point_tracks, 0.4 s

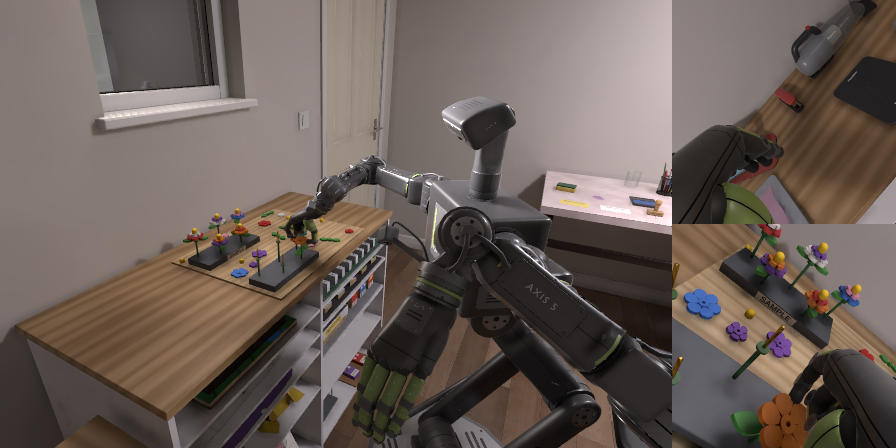R -110 61 1247, -4 92 39, -88 -22 42, 25, tips 16 20 106, 17 74 107, 6 45 63, -10 42 56, -22 41 51. L 72 218 508, -1 92 39, 70 -27 66, 96, tips 15 12 123, 21 -106 124, 4 -106 125, -13 -107 122, -28 -104 102. Base. Camera 637, 1 -92 -40
0: (300.3, 206.7, 1.200)
1: (306.3, 243.8, 1.237)
2: (294.3, 240.4, 1.256)
3: (0.016, 0.020, 0.106)
4: (0.017, 0.074, 0.107)
5: (0.006, 0.045, 0.063)
6: (-0.010, 0.042, 0.056)
7: (-0.022, 0.041, 0.051)
10: (397.6, 315.0, 0.461)
11: (416.0, 368.5, 0.546)
12: (361.4, 418.7, 0.470)
13: (0.015, 0.012, 0.123)
14: (0.021, -0.106, 0.124)
15: (0.004, -0.106, 0.125)
16: (-0.013, -0.107, 0.122)
17: (-0.028, -0.104, 0.102)
base: (0.000, 0.000, 0.000)

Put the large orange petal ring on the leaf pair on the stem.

0: (300.6, 208.0, 1.202)
1: (304.5, 244.3, 1.243)
2: (296.6, 242.1, 1.255)
3: (0.017, 0.027, 0.105)
4: (0.017, 0.068, 0.106)
5: (0.007, 0.044, 0.063)
6: (-0.010, 0.043, 0.056)
7: (-0.021, 0.041, 0.051)
10: (397.5, 314.9, 0.461)
11: (416.0, 368.4, 0.546)
12: (361.3, 418.6, 0.470)
